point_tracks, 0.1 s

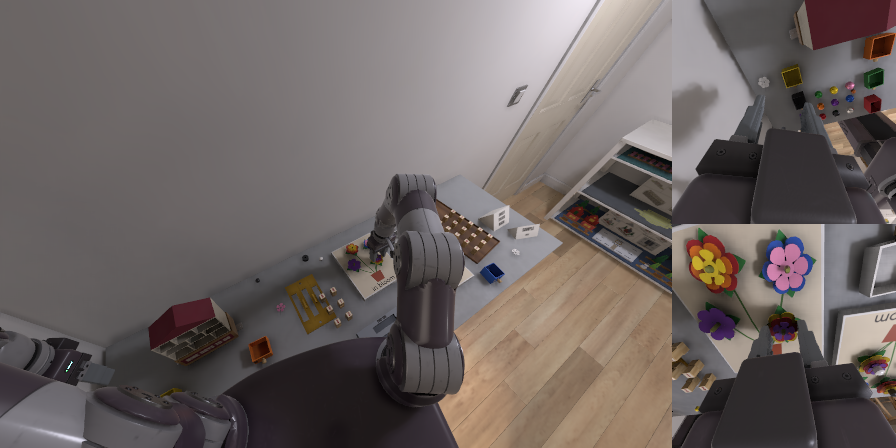R 164 124 950, 0 65 76, 86 -39 33, 38. L -502 312 491, 0 64 77, 100 -2 2, 53. Base. Head -17 50. Camera 866, 0 -64 -76
0: (381.2, 235.8, 0.858)
1: (370.8, 257.6, 0.940)
2: (382.5, 251.2, 0.959)
10: (31.9, 364.9, 0.399)
11: (106.8, 375.5, 0.492)
12: (70.1, 376.9, 0.490)
base: (0.000, 0.000, 0.000)
head: (-0.300, 0.869)

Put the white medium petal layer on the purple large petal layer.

0: (382.5, 230.6, 0.836)
1: (371.6, 253.4, 0.918)
2: (383.6, 247.0, 0.937)
10: (34.1, 375.3, 0.409)
11: (108.0, 381.8, 0.504)
12: (70.0, 387.4, 0.497)
head: (-0.298, 0.869)
